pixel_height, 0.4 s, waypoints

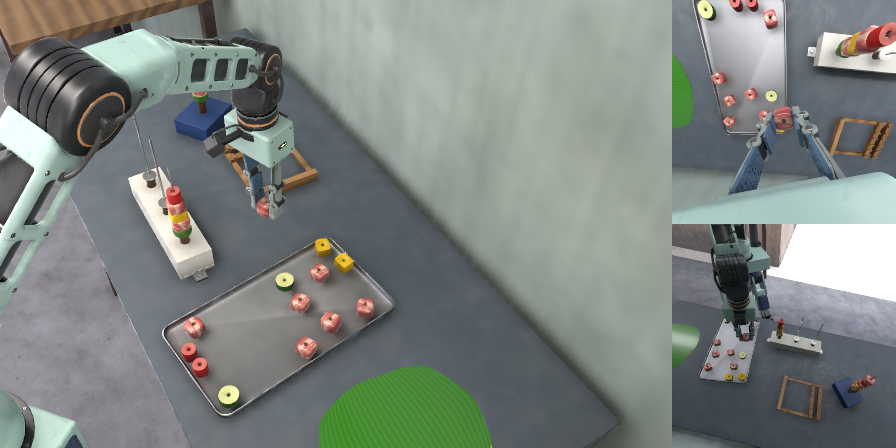R -115 845 840, 0 100 0, -78 0 62, 28. Base. Camera 1042, 0 73 68, 100 -1 0

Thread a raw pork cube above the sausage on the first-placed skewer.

R222164260500522500496 B500500500
